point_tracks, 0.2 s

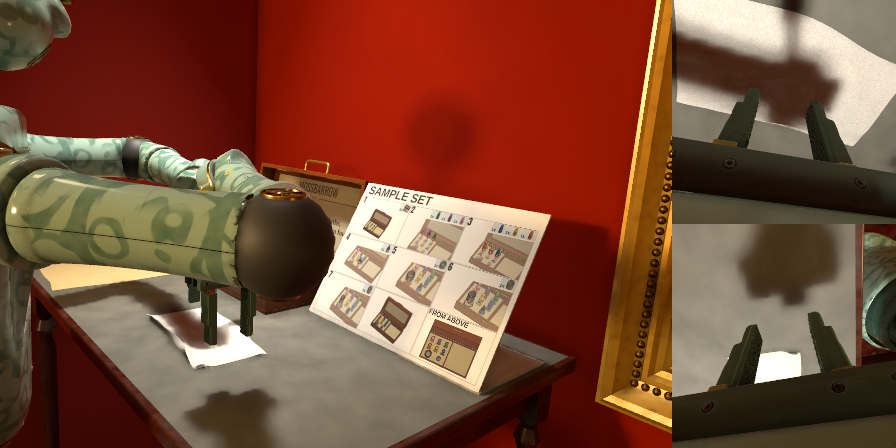R -151 150 765, -5 98 19, -76 9 -64, 46. L -243 137 984, -5 98 19, 65 17 -74, 46. Base. Camera 1200, 5 -98 -19
0: (229.0, 246.8, 0.743)
1: (248.2, 324.8, 0.787)
2: (206.5, 334.7, 0.744)
10: (200.4, 234.1, 0.961)
11: (209.3, 304.0, 0.959)
12: (192.1, 294.0, 1.008)
base: (0.000, 0.000, 0.000)

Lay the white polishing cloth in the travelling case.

0: (229.1, 246.9, 0.743)
1: (248.3, 324.9, 0.787)
2: (206.5, 334.8, 0.745)
10: (205.3, 243.2, 0.963)
11: (212.6, 313.3, 0.960)
12: (198.0, 302.2, 1.011)
